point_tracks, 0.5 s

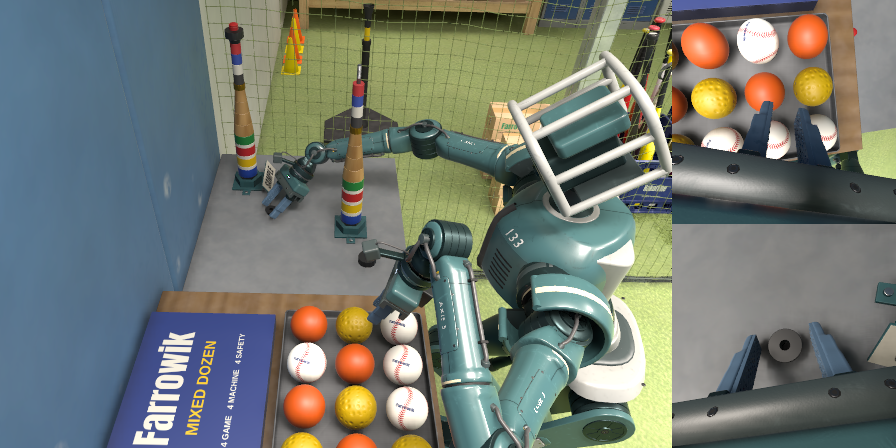R -186 -46 1578, -65 72 23, -43 -61 67, 52. L 73 148 950, -42 58 70, 34 -62 71, 24. Base. Camera 1030, 2 -75 -66
0: (296.5, 175.6, 1.550)
1: (274.2, 214.3, 1.554)
2: (265.3, 199.4, 1.602)
10: (413.4, 272.7, 0.866)
11: (380.9, 299.7, 0.966)
12: (373.6, 318.6, 0.934)
base: (0.000, 0.000, 0.000)

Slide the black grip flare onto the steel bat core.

0: (296.7, 175.4, 1.550)
1: (272.3, 210.6, 1.565)
2: (267.5, 202.6, 1.591)
